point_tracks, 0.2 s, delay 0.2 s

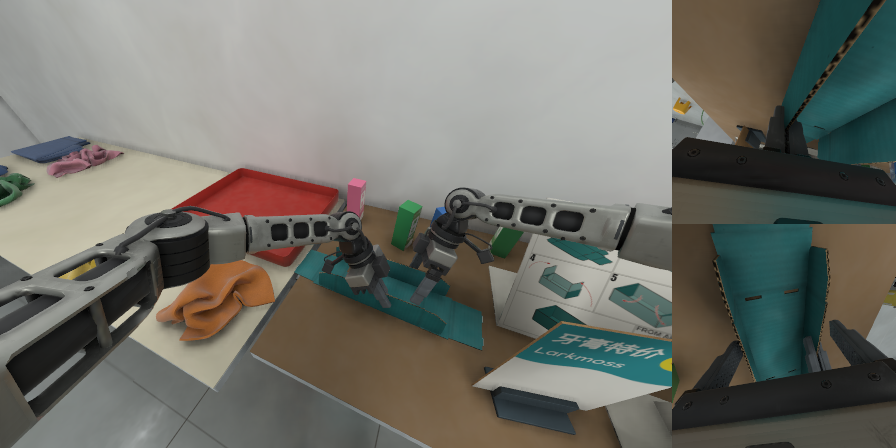R 186 135 529, -32 84 44, -25 38 -89, 110. L 116 179 523, 49 83 27, 42 -49 76, 2. Base. Head 0 40. Camera 1317, 0 -77 -64
0: (440.9, 239.5, 0.476)
1: (412.3, 265.4, 0.587)
2: (416.0, 299.1, 0.471)
10: (361.4, 259.1, 0.491)
11: (385.9, 296.1, 0.532)
12: (383.5, 303.2, 0.515)
base: (0.000, 0.000, 0.000)
head: (0.000, 0.699)

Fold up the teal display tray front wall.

0: (440.3, 253.6, 0.461)
1: (411.7, 272.7, 0.580)
2: (412.4, 312.5, 0.470)
10: (360.6, 259.3, 0.491)
11: (385.2, 295.1, 0.535)
12: (383.2, 301.8, 0.519)
